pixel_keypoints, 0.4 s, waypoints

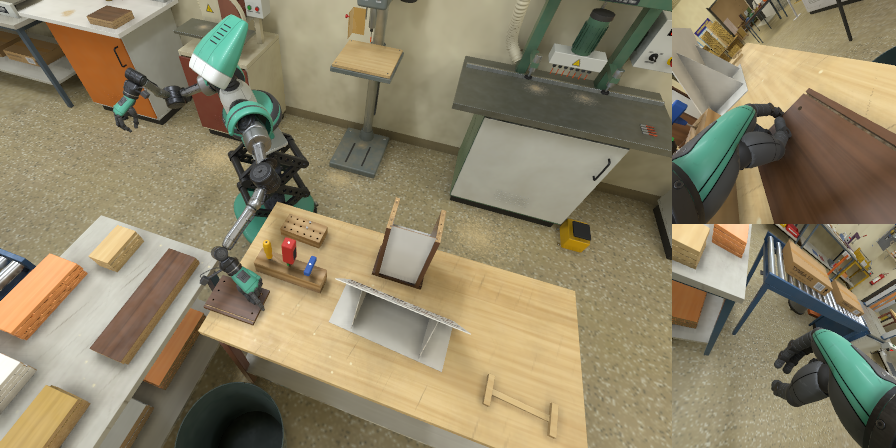R -916 -434 1526, -6 61 79, -71 53 -47, 16, tips 15 31 125, 24 62 126, 6 62 125, -10 40 66, -21 39 59. L -313 281 1288, 11 67 73, -82 -36 45, 0, tips 33 -78 95, 29 -109 122, 6 -40 64, -10 -37 58, -22 -38 55. Base. Camera 1209, 3 -60 -80

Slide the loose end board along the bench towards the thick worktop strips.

R285319500300352500293357500t500499500i500500500m500500500r500500500l500500500 L401578506409602506413606506t500500500i500501501m500500500r500500500l500500500 B500500500
